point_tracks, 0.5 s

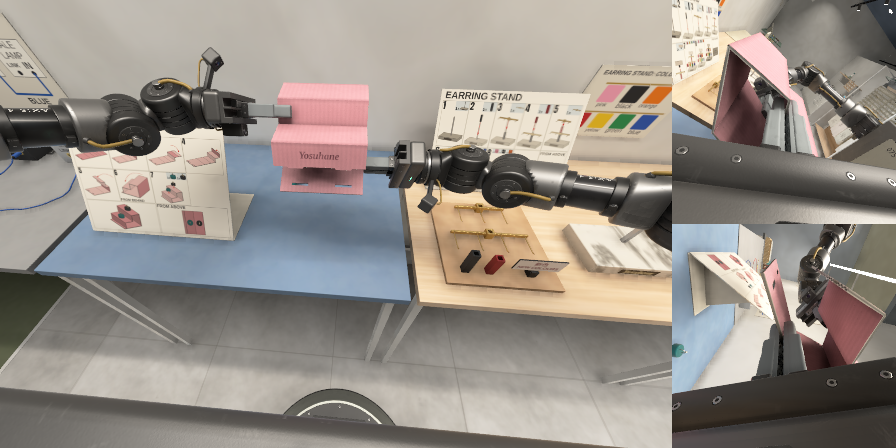R 40 -117 501, -100 -5 4, -3 -25 -97, 2. L -90 -200 452, 100 6 -5, -6 35 -93, 2. Base. Camera 1400, 0 -65 -76
0: (416.4, 166.4, 0.496)
1: (354.7, 166.5, 0.512)
2: (355.2, 161.1, 0.490)
10: (218.9, 108.1, 0.457)
11: (283.0, 110.3, 0.442)
12: (286.1, 111.0, 0.462)
base: (0.000, 0.000, 0.000)

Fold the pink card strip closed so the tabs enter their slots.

0: (416.3, 132.2, 0.509)
1: (356.2, 133.4, 0.524)
2: (356.8, 125.9, 0.506)
10: (219.6, 108.8, 0.458)
11: (283.8, 111.6, 0.443)
12: (286.6, 111.1, 0.461)
